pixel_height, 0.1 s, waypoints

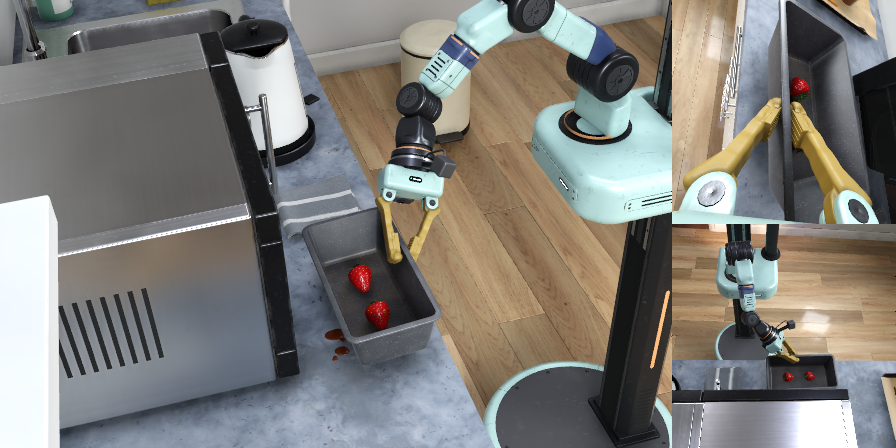R 38 834 979, -17 61 -77, -95 -32 -5, 3. Camera 923, -4 62 78, 100 7 0

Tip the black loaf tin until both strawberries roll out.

R400243101509501506497
